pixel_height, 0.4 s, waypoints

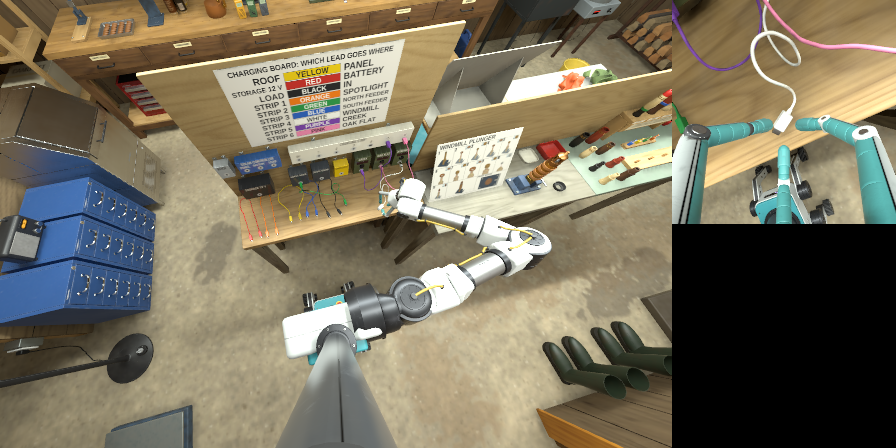R 233 996 501, -15 95 27, 70 30 -65, 32, tips 0 -22 199, 19 12 200, -19 11 199. Base. Camera 1048, 0 93 38, 100 1 0

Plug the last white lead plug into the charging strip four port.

R380206014478501493499t500501500i499499500m501500500 B500500500
